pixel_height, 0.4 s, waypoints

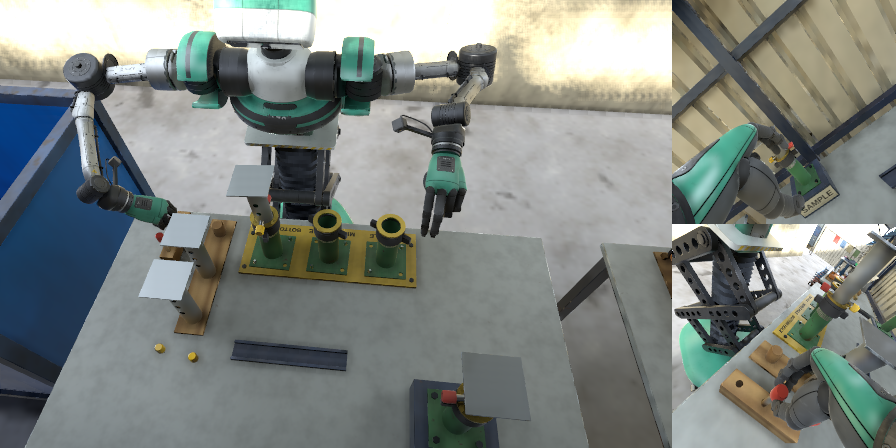R -501 956 707, -1 99 15, 100 0 4, 15, tips 15 31 124, 24 62 125, 7 60 125, -10 40 60, -21 40 54. L 180 681 495, -9 88 -47, 16 48 86, 66, tips 15 -6 124, 24 -88 125, 6 -88 125, -10 -40 66, -22 -39 59. Base. Camera 1074, -1 81 58, 100 1 0

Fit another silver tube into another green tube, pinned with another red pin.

R163215138500500500485t501510498i499493498m500495498r500501496l500501497 L417223387503501506506t500503500i500497500m500497500r500500500l500500500 B500500500
